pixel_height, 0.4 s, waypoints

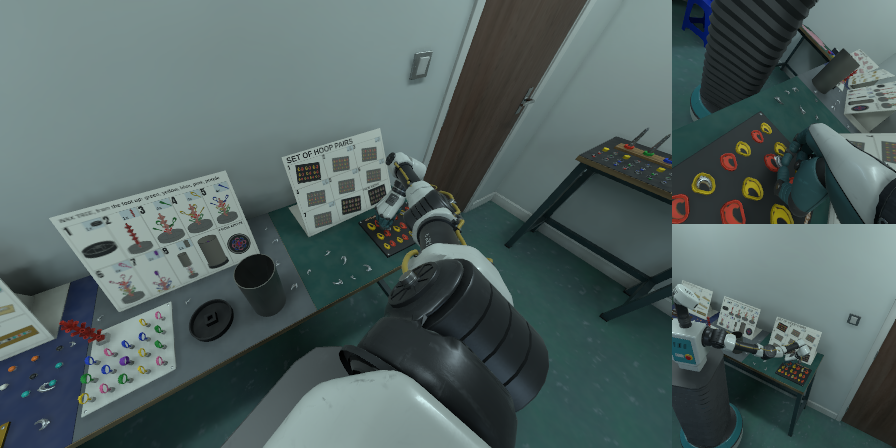R 194 632 565, 0 100 -1, -73 -1 -69, 0, tips 18 38 107, 19 53 108, 6 44 68, -10 41 60, -21 40 54. Base. Head -48 47. Camera 663, 0 74 68, 100 0 0

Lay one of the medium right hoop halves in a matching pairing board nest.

R385229021501499500500t500503499i501497498m500500500r500500500l500500500
